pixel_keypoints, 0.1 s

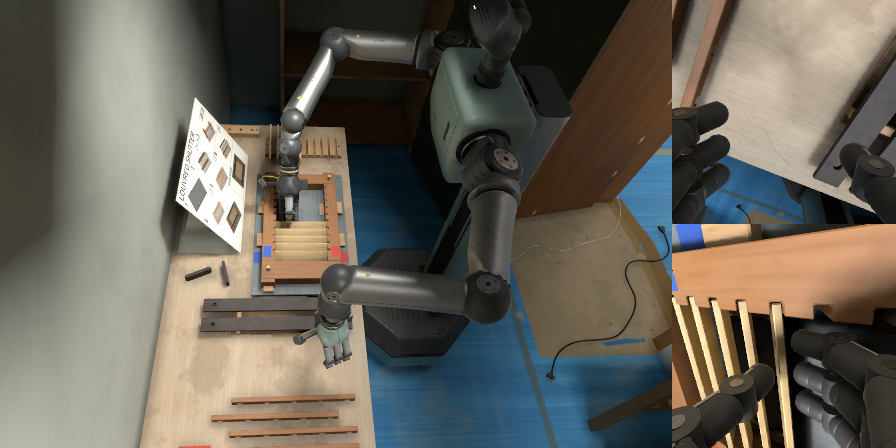R -151 -18 1538, -4 94 35, -9 -35 93, 12, tips 0 -15 144, 23 14 147, 0 14 146, -23 14 147. L -21 301 1211, -8 58 81, -42 -76 50, 72, tips 0 46 145, 23 -44 147, 0 -44 146, -23 -44 147. Base. Camera 1289, 9 -59 -81

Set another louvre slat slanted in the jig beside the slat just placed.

R455421498452478497453471502t500499501i500500500m500500500r500500500 L494646500484654498497698502t500500500i500499500m500500500r500499500 B500500500
